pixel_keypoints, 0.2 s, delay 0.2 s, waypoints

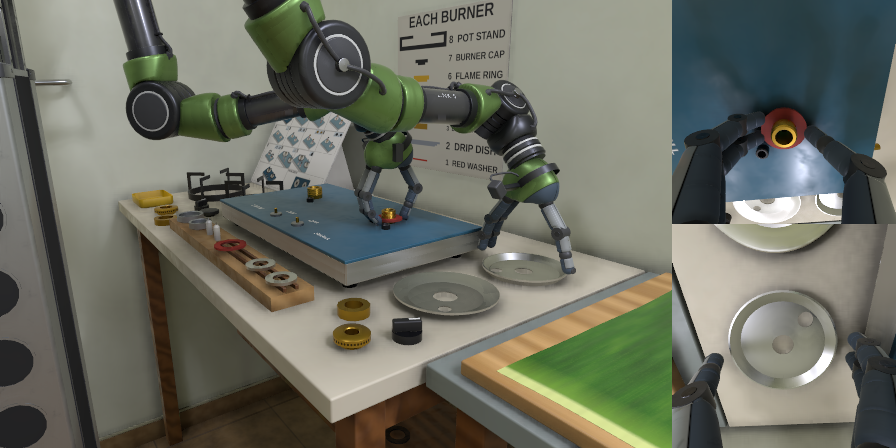R 308 46 824, 2 96 27, -57 -21 79, 126, tips 0 -77 144, 12 76 145, -12 76 145. L 98 -19 932, 3 96 27, 94 -12 33, 42, tips 0 31 145, 12 -28 146, -12 -28 146. Base. Camera 1131, -3 -96 -27

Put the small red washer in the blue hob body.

R692449503727575504650539504t500502500i500499500m500499500 L551384500567478501535485499t500502500i500499500m500498500 B500500500
